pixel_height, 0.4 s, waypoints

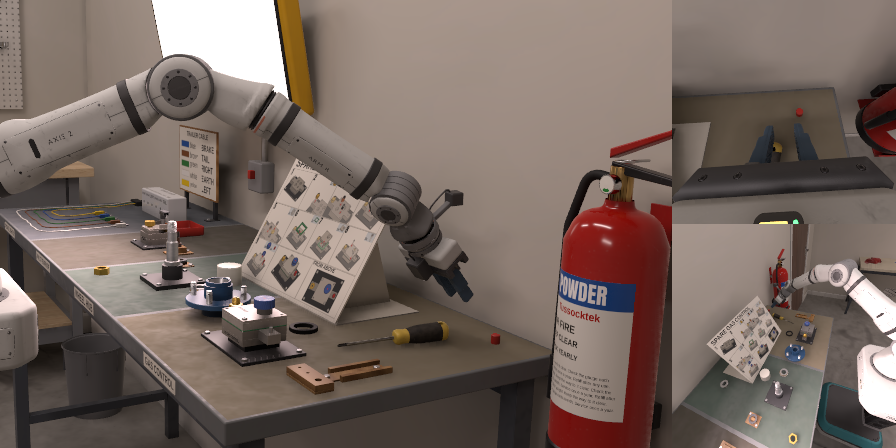R 221 370 1396, 54 76 36, 55 1 -84, 28. Camera 465, 1 18 98, 100 -3 0

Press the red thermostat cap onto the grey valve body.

R491307063500505499500
